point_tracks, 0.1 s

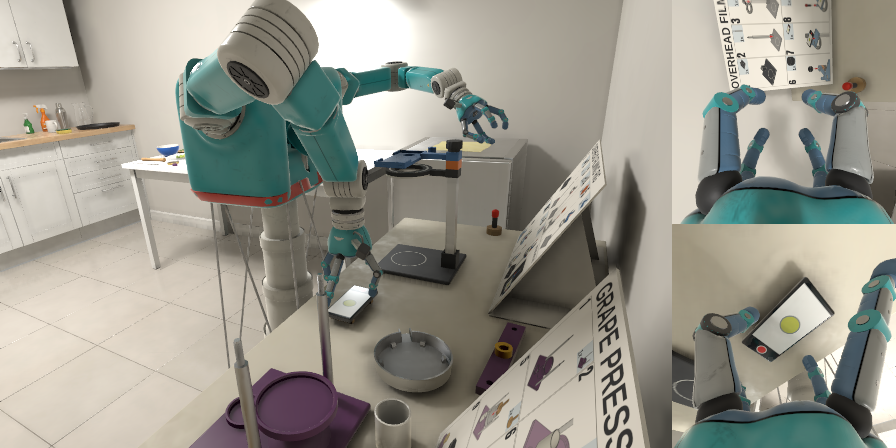R 31 121 806, 6 95 31, -86 -11 50, 72, tips 0 -43 124, 95 0 110, 0 42 123, -92 0 112. L 413 -242 1097, 44 77 -46, -86 51 2, 56, tips 0 34 123, 35 0 123, 0 -35 123, -35 0 123. Base. Camera 441, -6 -94 -34
0: (347.6, 227.0, 0.768)
1: (372.2, 290.0, 0.782)
2: (330.6, 281.1, 0.829)
3: (0.000, -0.043, 0.124)
4: (0.095, 0.000, 0.110)
5: (0.000, 0.042, 0.123)
6: (-0.092, 0.000, 0.112)
10: (464.6, 102.7, 1.152)
11: (478.7, 138.8, 1.098)
12: (503.6, 124.3, 1.096)
13: (0.000, 0.034, 0.123)
14: (0.035, 0.000, 0.123)
15: (0.000, -0.035, 0.123)
16: (-0.035, 0.000, 0.123)
base: (0.000, 0.000, 0.000)

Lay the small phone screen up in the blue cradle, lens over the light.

0: (347.7, 235.6, 0.774)
1: (372.2, 297.5, 0.790)
2: (331.3, 288.3, 0.836)
4: (0.097, 0.000, 0.108)
5: (0.000, 0.043, 0.123)
6: (-0.095, 0.000, 0.109)
10: (464.6, 102.7, 1.153)
11: (478.7, 138.9, 1.098)
12: (503.6, 124.3, 1.096)
